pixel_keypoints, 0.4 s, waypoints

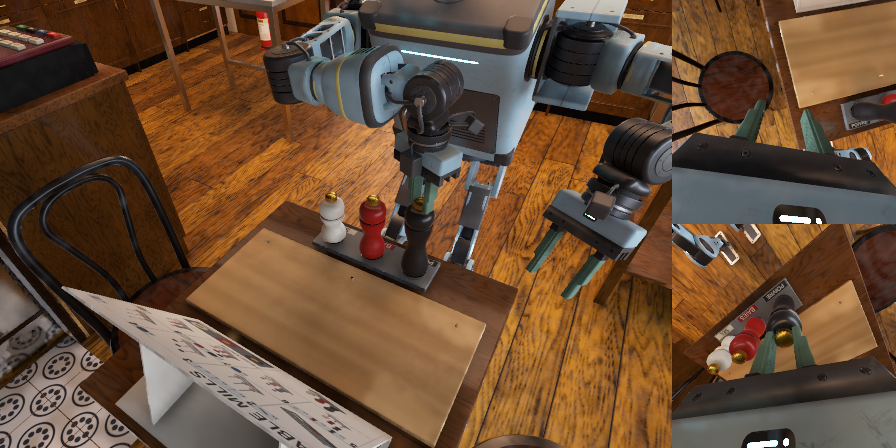R 155 -41 743, 5 75 66, 56 53 -64, 23. L 323 80 615, -37 84 41, -53 -55 65, 50. Base. Camera 1430, -5 -75 -66

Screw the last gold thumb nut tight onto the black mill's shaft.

R590378501585458496582473505 L764476499694557500735601500
